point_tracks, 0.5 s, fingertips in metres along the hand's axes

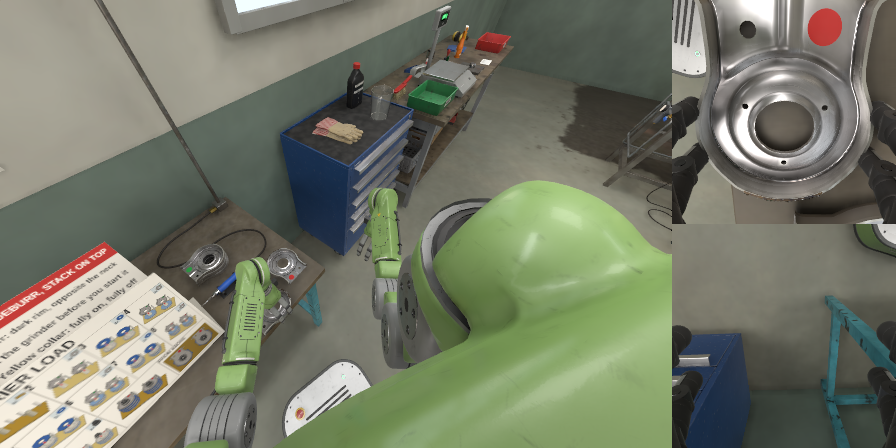R 149 78 931, 0 60 80, -62 63 -47, 126, tips 19 -71 146, 18 71 146, -18 71 147, -18 -71 147. L -222 285 815, 0 60 80, -79 -48 37, 111, tips 19 64 147, 18 -63 147, -18 -62 147, -18 63 147. Base. Camera 843, 0 -60 -80
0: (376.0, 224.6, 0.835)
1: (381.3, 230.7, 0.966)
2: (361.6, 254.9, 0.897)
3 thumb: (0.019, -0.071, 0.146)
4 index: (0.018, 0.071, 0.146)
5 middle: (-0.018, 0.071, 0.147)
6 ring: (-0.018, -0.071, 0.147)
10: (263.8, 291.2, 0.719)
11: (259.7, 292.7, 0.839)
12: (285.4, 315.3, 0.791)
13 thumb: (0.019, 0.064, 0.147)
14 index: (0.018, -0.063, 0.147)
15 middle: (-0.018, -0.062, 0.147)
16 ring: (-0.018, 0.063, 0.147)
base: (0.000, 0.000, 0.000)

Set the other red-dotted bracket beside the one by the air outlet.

0: (376.0, 224.6, 0.836)
1: (381.2, 230.7, 0.966)
2: (361.6, 254.8, 0.897)
5 middle: (-0.018, 0.071, 0.146)
6 ring: (-0.018, -0.070, 0.147)
10: (262.3, 289.2, 0.706)
11: (257.9, 290.7, 0.827)
12: (284.8, 314.4, 0.777)
13 thumb: (0.019, 0.067, 0.147)
14 index: (0.018, -0.065, 0.147)
15 middle: (-0.018, -0.065, 0.147)
16 ring: (-0.018, 0.066, 0.147)
